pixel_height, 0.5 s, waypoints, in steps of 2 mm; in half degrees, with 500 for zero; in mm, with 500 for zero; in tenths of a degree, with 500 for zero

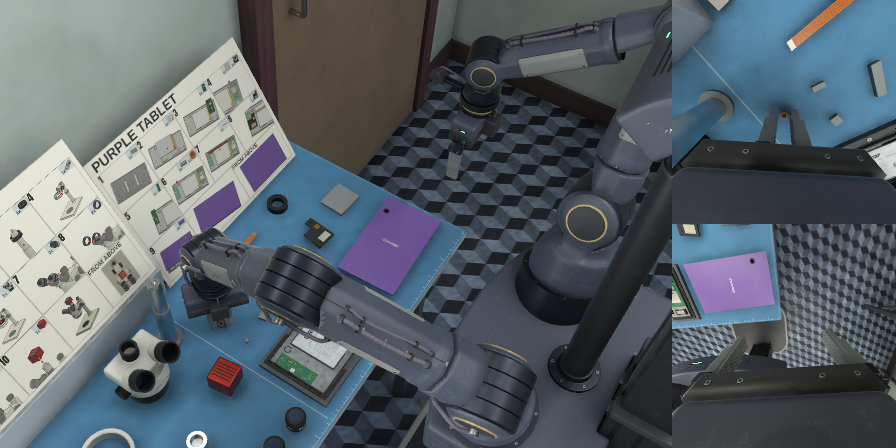R 270 1149 1026, 0 100 0, 55 0 84, 110. L -192 1340 766, 1 100 0, 95 -1 31, 17. Base. Camera 2161, 1 80 60, 100 -2 0

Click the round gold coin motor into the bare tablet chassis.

R467151506 L219319412500500500491 B500500500
